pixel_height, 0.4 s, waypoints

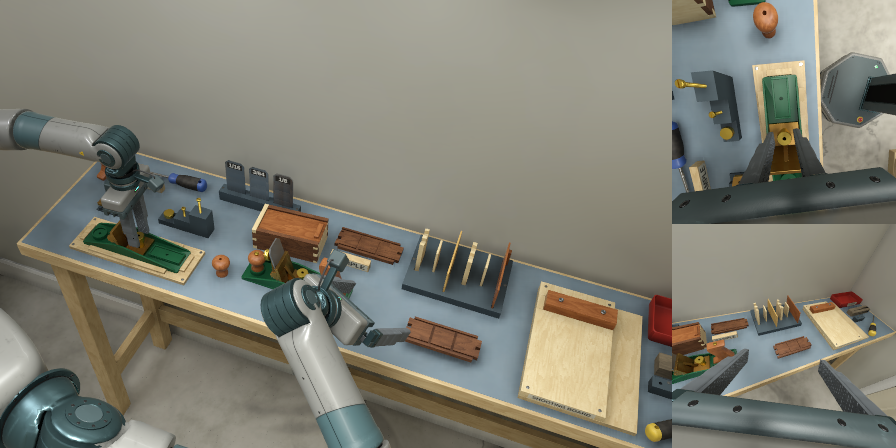R 109 963 718, 55 67 50, 67 0 -74, 128. L -405 1138 1045, 0 100 0, -28 0 -96, 35. Base. Camera 1200, 3 72 69, 100 -4 0

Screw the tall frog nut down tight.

R373309237500500500500 L137234061500379500500 B500500500
